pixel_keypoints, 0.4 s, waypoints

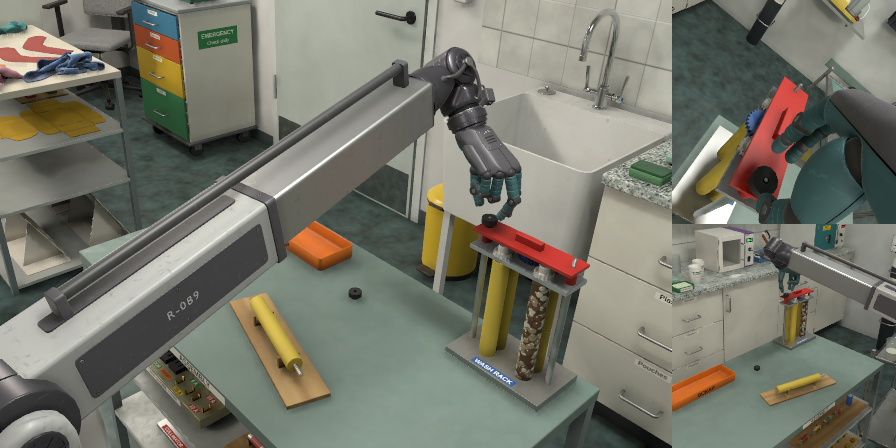R 262 -32 1132, -1 87 50, 61 40 -68, 38, tips 15 21 122, 24 74 123, 7 74 123, -9 31 78, -18 32 70. Base. Camera 818, 2 -87 -49

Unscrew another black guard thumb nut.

R661390513638477514665499509t500501500m500499500r500500499l500500500 B500500500
